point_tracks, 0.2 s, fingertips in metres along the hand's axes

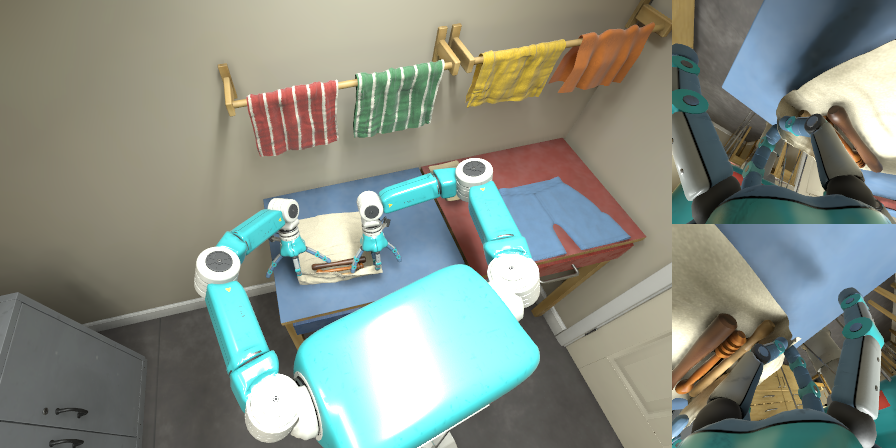R 127 128 1130, 15 84 52, 18 50 -85, 0, tips 0 -4 125, 75 0 122, 0 9 125, -75 0 122. L -116 148 1123, 16 88 45, -17 -42 89, 0, tips 0 3 120, 95 0 109, 0 -10 119, -97 0 107. Base. Camera 1868, -5 -56 -83
0: (371.7, 232.2, 1.067)
1: (374.4, 261.8, 1.138)
2: (376.1, 265.6, 1.122)
3 thumb: (0.000, -0.004, 0.125)
4 index: (0.075, 0.000, 0.122)
5 middle: (0.000, 0.009, 0.125)
6 ring: (-0.075, 0.000, 0.122)
10: (289.7, 237.3, 1.070)
11: (297.8, 268.6, 1.132)
12: (298.3, 272.1, 1.114)
13 thumb: (0.000, 0.003, 0.120)
14 index: (0.095, 0.000, 0.109)
15 middle: (0.000, -0.010, 0.119)
16 ring: (-0.097, 0.000, 0.107)
base: (0.000, 0.000, 0.000)

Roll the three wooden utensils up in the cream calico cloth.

0: (370.1, 228.3, 1.080)
1: (373.7, 259.4, 1.144)
2: (375.4, 262.8, 1.126)
3 thumb: (0.000, 0.018, 0.111)
4 index: (0.076, 0.000, 0.121)
5 middle: (0.000, -0.021, 0.104)
10: (289.7, 235.1, 1.082)
11: (297.6, 266.7, 1.142)
12: (298.1, 270.0, 1.124)
13 thumb: (0.000, -0.007, 0.113)
14 index: (0.097, 0.000, 0.107)
15 middle: (0.000, -0.002, 0.115)
16 ring: (-0.096, 0.000, 0.108)
